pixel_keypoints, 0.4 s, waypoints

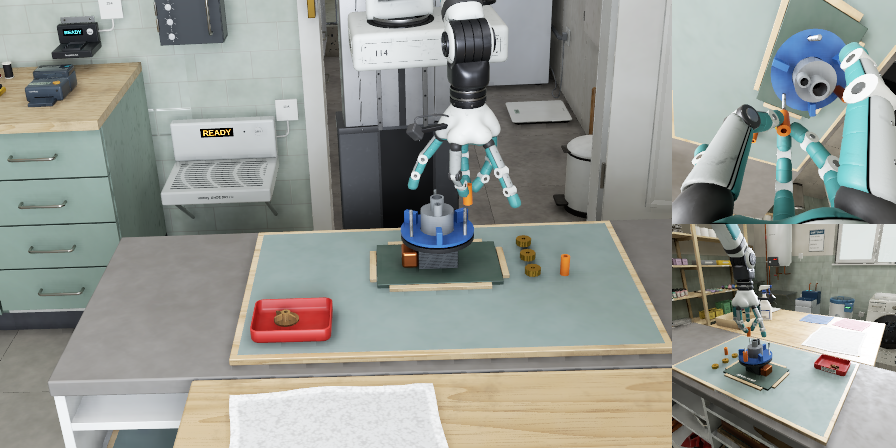R 225 -65 1604, 6 89 45, 53 -41 74, 11, tips 0 -14 146, 89 -29 145, 8 11 147, -8 11 146, -100 -33 140. Base. Camera 849, -6 -89 -44

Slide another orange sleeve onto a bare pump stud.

R628344500625446502629439497t500507496i500500500m497495497r502496497l499500499 B500500500
